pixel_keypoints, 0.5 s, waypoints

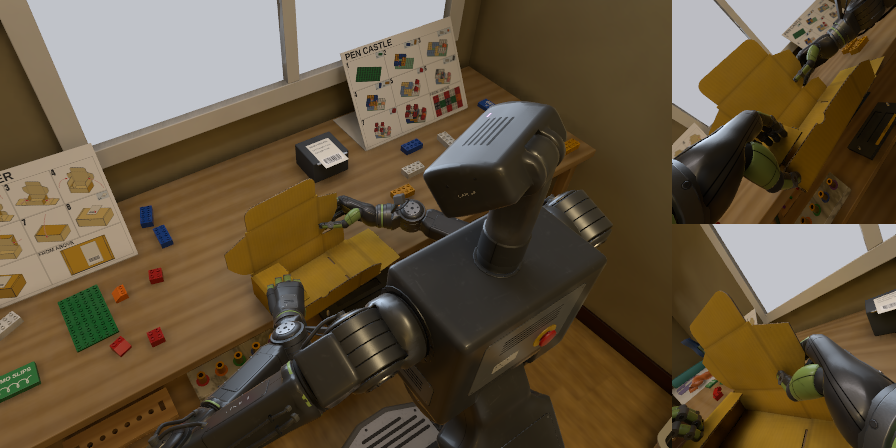R -33 6 1330, -81 56 -16, -57 -74 35, 0, tips 17 49 120, 20 61 125, 6 59 125, -12 56 122, -28 58 109. L -96 183 1206, -11 33 94, 8 94 -32, 58, tips 15 -11 125, 21 -84 125, 4 -83 125, -12 -83 122, -27 -83 109. Base. Camera 1082, 0 -68 -73

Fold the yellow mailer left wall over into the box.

R525463502488508502484499502t492519489i499473486m500496498r500501500l500500500 L455603500454655493454595502t500506500i500493500m500492500r500495500l500495500 B500500500
